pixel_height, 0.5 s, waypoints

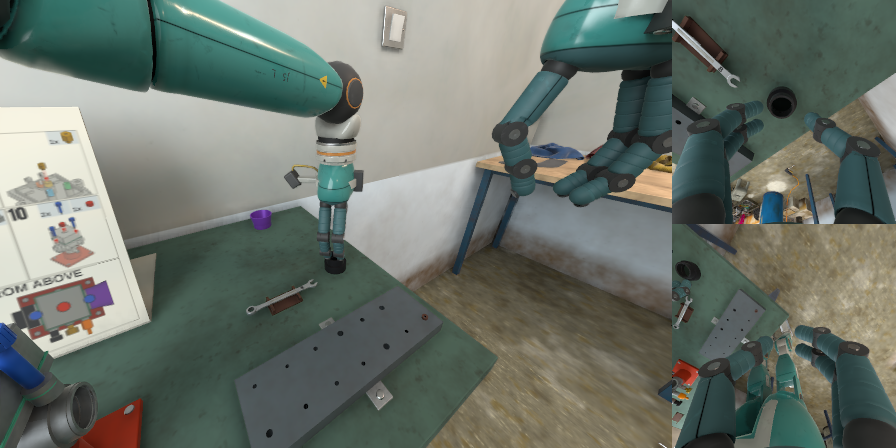R 199 65 201, -1 100 0, 98 1 -21, 24, tips 0 -21 145, 12 20 147, -12 20 147. L 2 226 345, 1 100 0, 19 0 98, 45, tips 0 32 146, 12 -31 147, -12 -31 147. Base. Head -9 29. Camera 283, 0 48 88, 100 0 0

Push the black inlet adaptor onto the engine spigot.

R550181218500500500500t500500500i500500500m500500500 L334253030500500500501t500500500i500500500m500500500 E501500
